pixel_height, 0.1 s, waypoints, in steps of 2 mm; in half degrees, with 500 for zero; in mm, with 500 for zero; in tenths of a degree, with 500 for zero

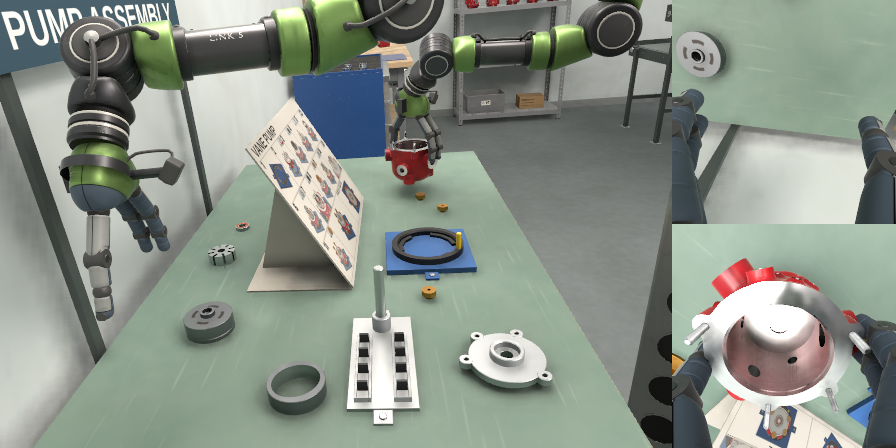R 159 361 1195, 1 100 0, 69 0 -72, 112, tips 0 -66 147, 12 64 147, -12 64 147. L -263 269 510, 0 100 0, -2 0 -100, 126, tips 0 75 145, 12 -74 147, -12 -74 147. Base. Camera 1319, -4 41 91, 100 9 0

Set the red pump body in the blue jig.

R413150485499509501486t500529504i500469502m500469502 L131269525500500501500 B500500500
